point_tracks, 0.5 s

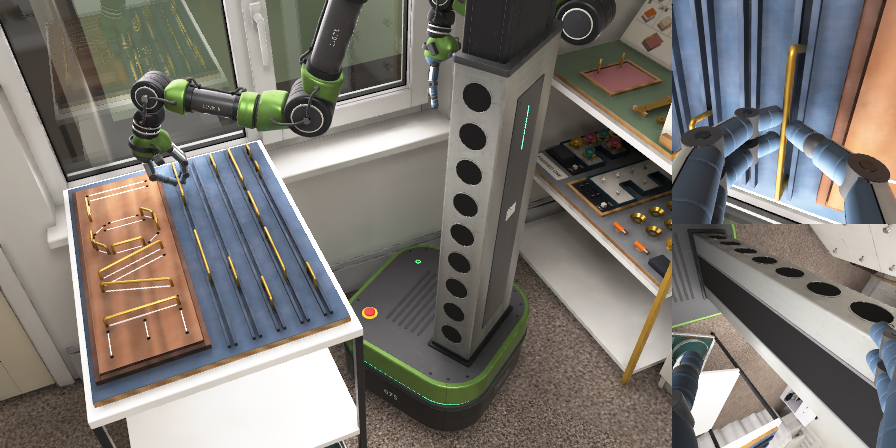R 308 -337 1622, 38 93 0, 69 -28 -67, 126, tips 0 -75 146, 12 74 147, -12 74 147. L -381 -109 1530, 34 63 70, -87 49 -2, 2, tips 0 10 145, 12 -9 147, -12 -9 147. Base. Camera 1754, -5 -75 -67
0: (438.8, 46.2, 1.621)
1: (433.7, 101.8, 1.671)
2: (480.8, 77.8, 1.573)
3: (0.000, -0.075, 0.146)
4: (0.012, 0.074, 0.147)
5: (-0.012, 0.074, 0.147)
10: (148.5, 141.3, 1.445)
11: (171.7, 179.5, 1.530)
12: (179.7, 175.0, 1.530)
13: (0.000, 0.010, 0.145)
14: (0.012, -0.009, 0.147)
15: (-0.012, -0.009, 0.147)
base: (0.000, 0.000, 0.000)

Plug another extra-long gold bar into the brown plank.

0: (438.8, 46.2, 1.621)
1: (433.8, 101.8, 1.671)
2: (480.8, 77.8, 1.573)
10: (133.4, 125.4, 1.408)
11: (157.4, 163.6, 1.497)
12: (164.3, 158.3, 1.501)
13: (0.000, -0.001, 0.140)
14: (0.012, -0.002, 0.143)
15: (-0.012, -0.001, 0.143)
